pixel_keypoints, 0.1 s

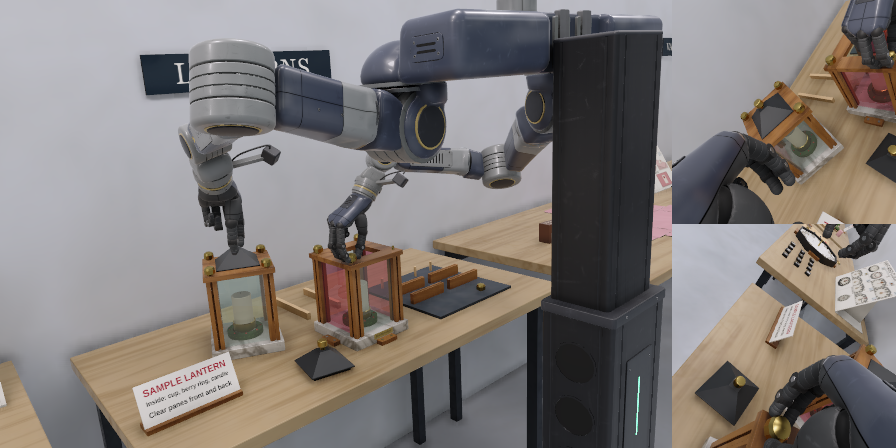R 34 71 1256, 7 97 23, -84 19 -51, 17, tips 15 29 124, 24 62 125, 6 61 126, -10 43 57, -22 42 51. L -190 37 1038, 8 97 23, 12 22 -97, 33, tips 15 -23 124, 23 -71 125, 6 -71 125, -10 -40 66, -21 -39 59. Base. Camera 591, -8 -97 -23

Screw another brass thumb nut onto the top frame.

R510468500519544495509547505t501517495i498492498m500492497r500500500l500500499 L391434500398535497400522502t500500500i500500500m500499500r500500500l500500500 B500500500
